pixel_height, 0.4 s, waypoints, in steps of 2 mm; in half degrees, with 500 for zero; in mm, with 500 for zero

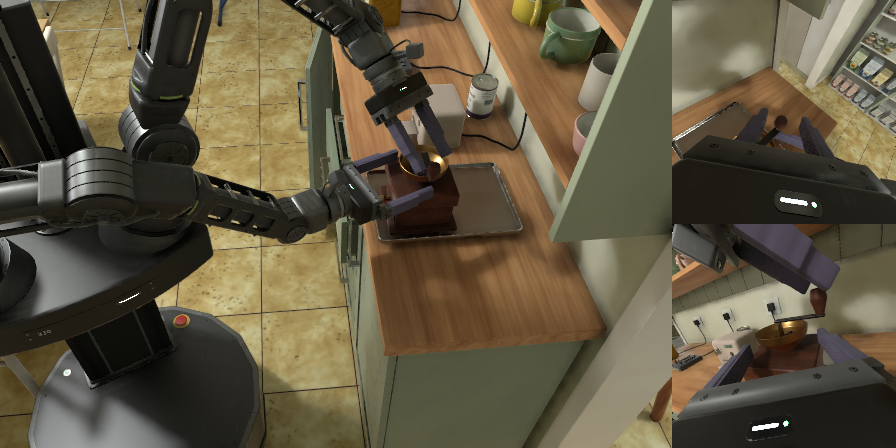R 142 777 844, 87 2 49, 49 0 -87, 110. L 171 694 798, 49 64 -59, -76 0 -65, 55. Camera 1692, 0 74 68, 100 0 0

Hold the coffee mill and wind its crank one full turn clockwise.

R422169457500501501500 L435170488500499500500
